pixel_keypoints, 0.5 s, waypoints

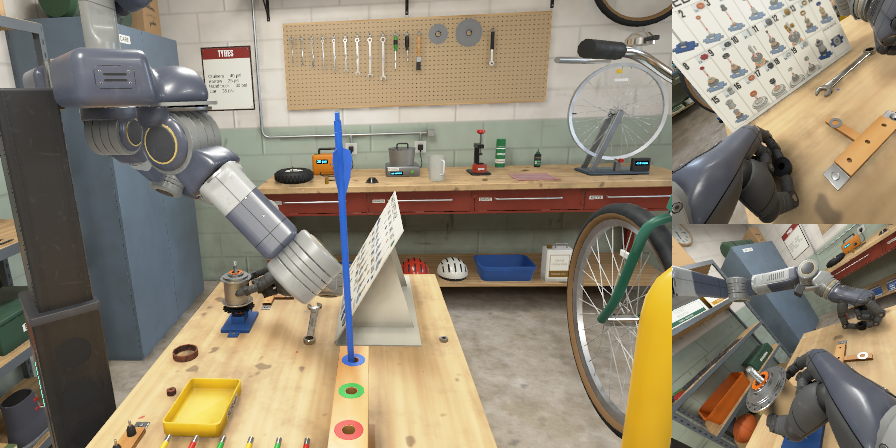R -228 153 1148, -94 34 -1, -11 -26 96, 34, tips 15 14 124, 15 80 125, 6 45 63, -11 42 56, -22 42 51. L -123 179 1415, -5 100 3, -94 -5 32, 11, tips 18 -28 106, 17 -65 108, 7 -43 67, -10 -40 60, -21 -39 54. Base. Camera 1393, -3 -97 -26

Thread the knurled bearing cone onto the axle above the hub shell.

R452567500405596507406588494t502529493i503470493m500500500r500500500l500500500 L459519492454578491460579493t500494497i501509496m500499496r500499498l500499497 B500500500
